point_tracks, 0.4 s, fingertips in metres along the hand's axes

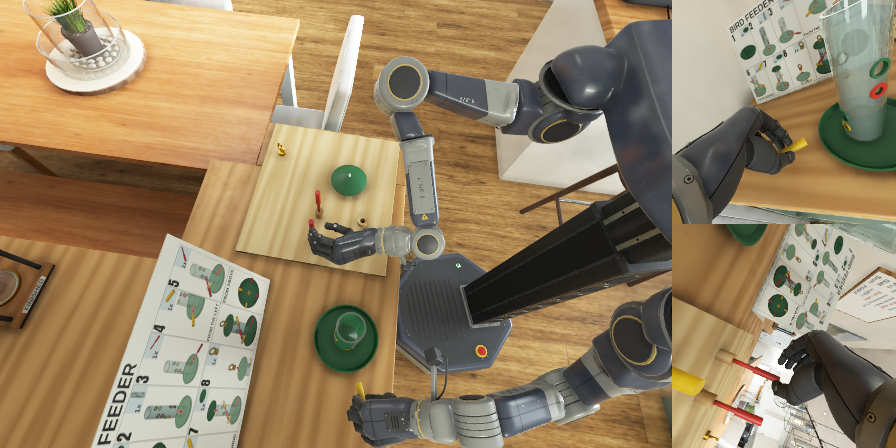R -31 21 757, -68 -46 57, -70 64 -32, 26, tips 15 26 124, 21 67 125, 4 68 126, -12 68 122, -28 70 109. L 59 367 680, -27 28 92, 95 -9 30, 8, tips 16 -35 125, 21 -58 126, 4 -58 125, -12 -53 121, -28 -55 109. Base. Camera 829, 3 -42 -91
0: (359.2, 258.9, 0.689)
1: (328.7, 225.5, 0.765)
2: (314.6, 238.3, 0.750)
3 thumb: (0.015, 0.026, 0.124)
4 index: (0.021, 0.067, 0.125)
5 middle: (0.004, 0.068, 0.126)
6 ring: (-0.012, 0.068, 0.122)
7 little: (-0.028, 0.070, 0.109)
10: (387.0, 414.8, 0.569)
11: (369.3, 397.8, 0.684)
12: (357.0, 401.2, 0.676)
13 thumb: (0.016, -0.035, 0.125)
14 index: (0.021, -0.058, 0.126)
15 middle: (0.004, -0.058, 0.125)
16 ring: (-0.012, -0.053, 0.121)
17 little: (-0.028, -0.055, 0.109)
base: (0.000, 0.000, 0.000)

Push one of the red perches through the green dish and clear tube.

0: (347.7, 250.3, 0.707)
1: (319.3, 218.5, 0.783)
2: (305.2, 230.9, 0.769)
10: (386.7, 414.7, 0.569)
11: (367.4, 398.1, 0.683)
12: (358.5, 400.6, 0.677)
13 thumb: (0.016, -0.043, 0.123)
14 index: (0.021, -0.053, 0.124)
15 middle: (0.005, -0.056, 0.124)
